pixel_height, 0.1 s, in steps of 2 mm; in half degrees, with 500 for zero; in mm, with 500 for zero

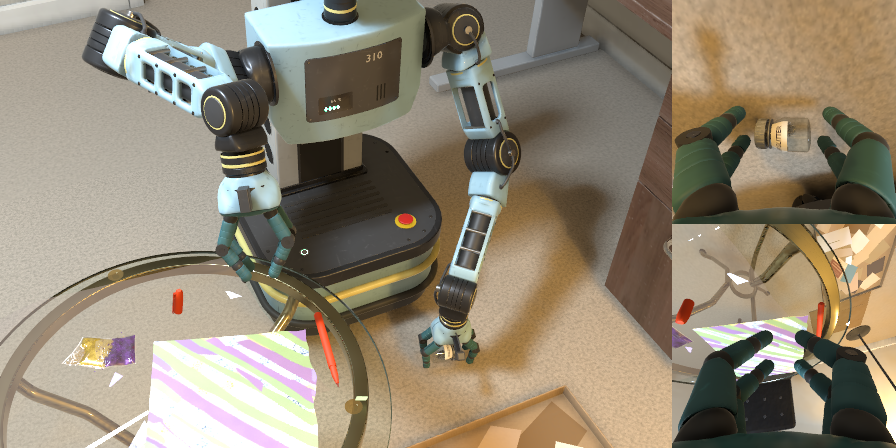R -106 849 808, 13 88 -45, 99 -12 5, 22, tips 19 -19 131, 19 19 131, -19 19 131, -19 -19 131. L 241 1513 1167, -1 100 8, -99 0 -11, 80, tips 19 48 131, 19 -48 131, -19 -47 132, -19 48 132. Camera 1550, 0 69 72, 100 0 0

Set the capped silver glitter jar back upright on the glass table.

R260265350500500500499t500500500i500500500m500500500r500500500 L445342028491497499501t500500500i500500501m500500500r500500500
